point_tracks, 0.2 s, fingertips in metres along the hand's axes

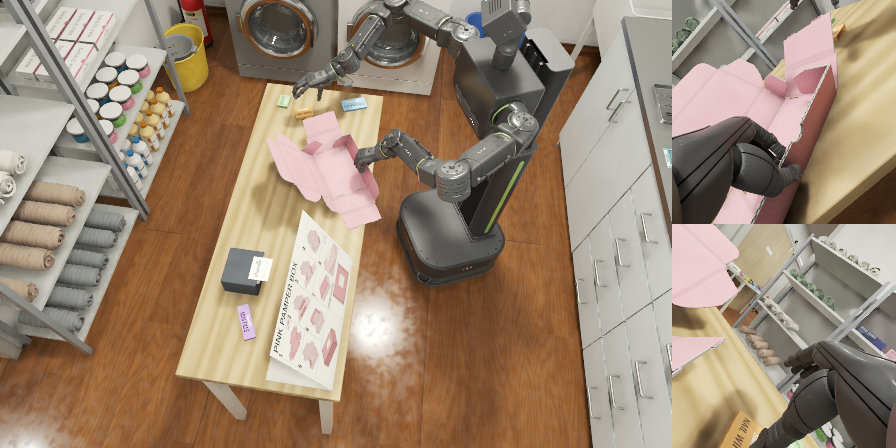R -107 -473 1857, -42 58 70, -85 2 -53, 81, tips 13 -11 103, 18 89 104, 3 90 105, -10 90 102, -24 88 86. L 100 -207 1766, -7 51 86, 98 20 -4, 0, tips 20 -37 103, 17 -53 106, 3 -44 103, -10 -40 101, -23 -43 91. Base. Camera 1448, 1 -52 -86
0: (319.3, 71.1, 1.774)
1: (318.2, 98.1, 1.884)
2: (294.5, 95.0, 1.831)
3 thumb: (0.013, -0.011, 0.103)
4 index: (0.018, 0.089, 0.104)
5 middle: (0.003, 0.090, 0.105)
6 ring: (-0.010, 0.090, 0.102)
7 little: (-0.024, 0.088, 0.086)
10: (367.3, 143.1, 1.662)
11: (365.8, 165.4, 1.765)
12: (360.3, 164.3, 1.766)
13 thumb: (0.020, -0.037, 0.103)
14 index: (0.017, -0.053, 0.106)
15 middle: (0.003, -0.044, 0.103)
16 ring: (-0.010, -0.040, 0.101)
17 little: (-0.023, -0.043, 0.091)
base: (0.000, 0.000, 0.000)

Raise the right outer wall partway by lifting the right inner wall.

0: (319.3, 71.1, 1.774)
1: (318.2, 98.1, 1.884)
2: (294.6, 95.0, 1.831)
3 thumb: (0.013, -0.010, 0.103)
4 index: (0.018, 0.088, 0.104)
6 ring: (-0.011, 0.090, 0.103)
10: (367.3, 143.2, 1.662)
11: (369.2, 166.1, 1.765)
12: (357.0, 163.7, 1.766)
13 thumb: (0.014, -0.020, 0.104)
14 index: (0.017, -0.064, 0.105)
15 middle: (0.003, -0.056, 0.105)
16 ring: (-0.010, -0.055, 0.102)
17 little: (-0.024, -0.056, 0.092)
